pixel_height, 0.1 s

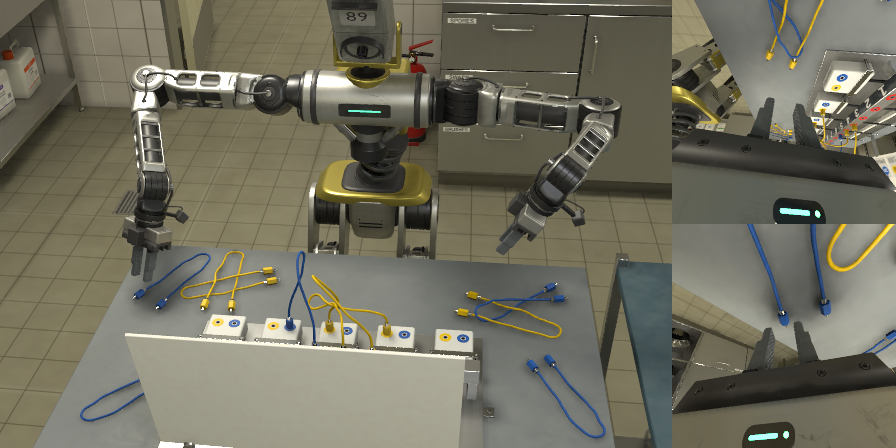R -484 1183 1530, -22 93 -30, 80 0 -60, 28. L 310 1040 1412, -47 87 16, -32 0 -95, 28. Base. Camera 1240, -2 57 82, 100 4 0

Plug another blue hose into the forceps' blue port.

R141274053500500500500 B500500500
